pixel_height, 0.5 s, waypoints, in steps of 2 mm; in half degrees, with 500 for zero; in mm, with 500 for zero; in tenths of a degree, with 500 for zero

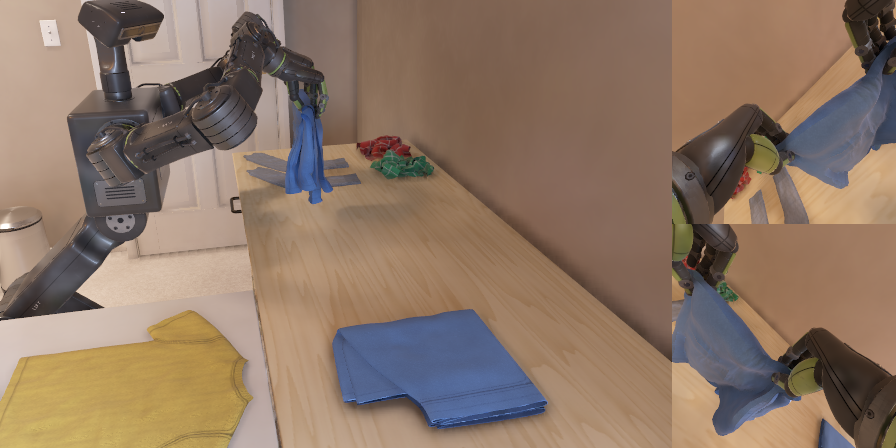R -61 316 1344, 19 98 9, 88 -21 43, 1, tips 18 33 124, 22 51 126, 2 48 126, -13 47 121, -28 49 109. L -87 318 1526, 19 98 -1, -98 19 5, 3, tips 14 -32 124, 22 -49 125, 4 -50 127, -13 -48 122, -28 -49 109. Base. Camera 1423, -1 41 91, 100 2 0

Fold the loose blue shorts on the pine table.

R311111553500500500499t502537482i497477489m503489494r500499500l500501500 L304095553500500500497t506462482i496522489m501514492r500501500l501500500 B500500500
